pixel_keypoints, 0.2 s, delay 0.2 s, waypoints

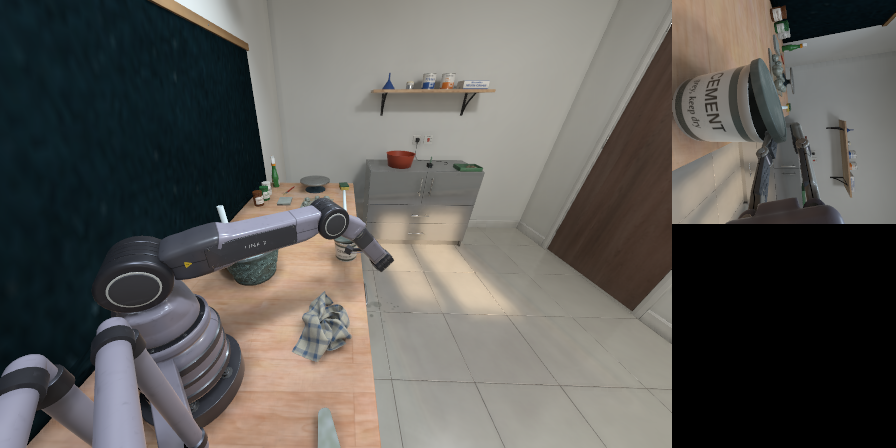R 86 47 900, -31 -35 89, -16 -90 -41, 18. Camera 593, 0 -87 -48

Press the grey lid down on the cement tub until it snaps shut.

R540537486
